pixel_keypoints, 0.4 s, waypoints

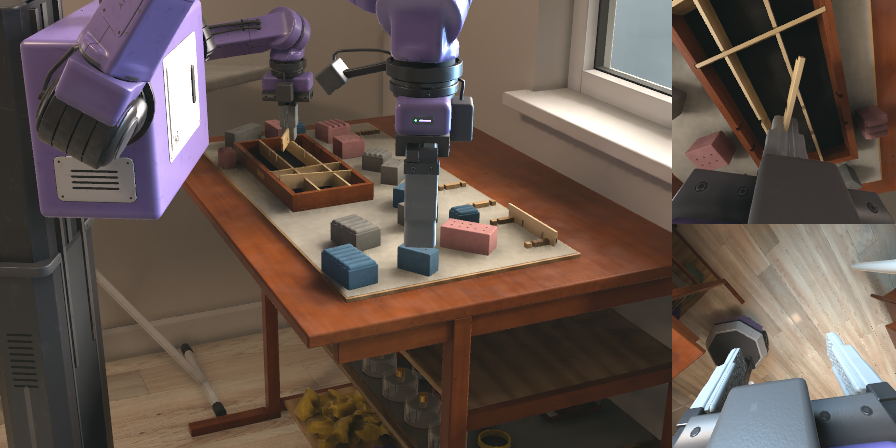R 82 -10 987, 0 93 37, -8 37 -92, 94. L -94 -183 2049, 1 92 40, -99 -5 14, 3. Base. Camera 679, -1 -93 -37

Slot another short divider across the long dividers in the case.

R586304500 L451280501451365503456367499 B500500500
